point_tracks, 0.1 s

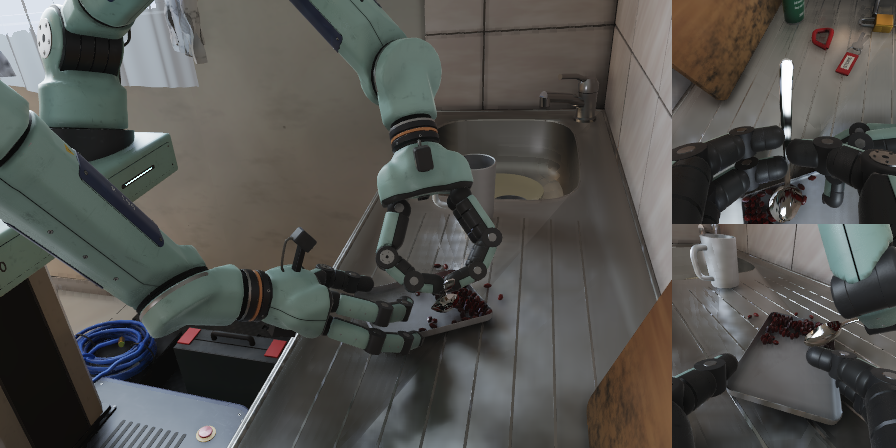R 63 105 727, 85 12 52, 46 34 -82, 86, tips 0 -59 176, 15 31 176, -15 67 177. L 131 77 639, 18 96 -21, -98 19 5, 0, tips 0 14 159, 15 -9 161, -15 -8 159. Camera 469, -11 -88 -47
0: (303.3, 297.5, 0.665)
1: (362.5, 284.7, 0.771)
2: (404.9, 321.3, 0.683)
3: (0.000, -0.059, 0.176)
4: (0.015, 0.031, 0.176)
5: (-0.015, 0.067, 0.177)
10: (425.3, 191.4, 0.664)
11: (438.4, 290.6, 0.639)
12: (455.4, 287.5, 0.638)
13: (0.000, 0.014, 0.159)
14: (0.015, -0.009, 0.161)
15: (-0.015, -0.008, 0.159)

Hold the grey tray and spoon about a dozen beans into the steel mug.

0: (303.3, 297.3, 0.664)
1: (365.2, 286.7, 0.764)
2: (401.4, 318.2, 0.690)
3: (0.000, -0.037, 0.174)
4: (0.015, 0.032, 0.176)
5: (-0.015, 0.028, 0.175)
10: (425.4, 191.4, 0.664)
11: (438.4, 290.7, 0.639)
12: (455.8, 287.5, 0.638)
13: (0.000, 0.010, 0.156)
14: (0.015, -0.007, 0.160)
15: (-0.015, -0.005, 0.158)
